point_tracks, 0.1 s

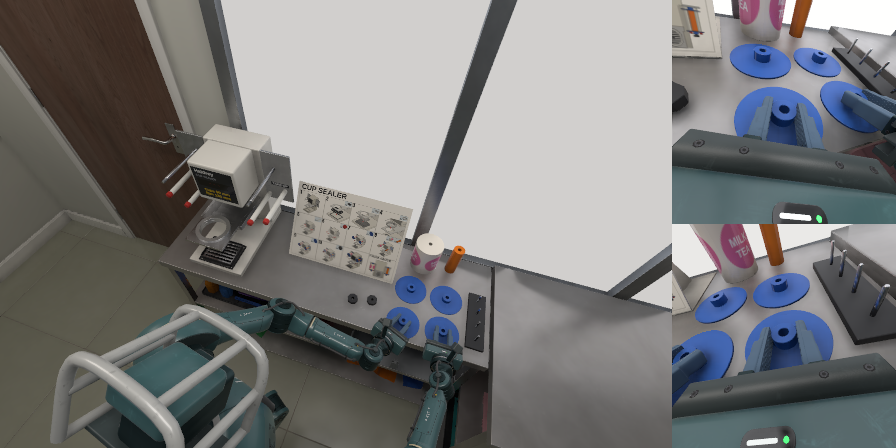R 360 363 1118, 29 -46 84, 95 26 -19, 31. L 230 332 1140, 61 -31 73, 75 52 -41, 30. Base. Camera 1077, 3 -64 -76
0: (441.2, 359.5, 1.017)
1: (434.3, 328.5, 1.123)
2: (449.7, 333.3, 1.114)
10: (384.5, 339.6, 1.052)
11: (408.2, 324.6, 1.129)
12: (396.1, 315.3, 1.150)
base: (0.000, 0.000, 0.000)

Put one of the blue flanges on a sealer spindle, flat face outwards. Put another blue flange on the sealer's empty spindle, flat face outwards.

0: (441.2, 359.5, 1.017)
1: (438.9, 330.0, 1.120)
2: (444.9, 331.8, 1.117)
10: (384.5, 339.6, 1.052)
11: (404.6, 321.8, 1.136)
12: (399.7, 318.1, 1.144)
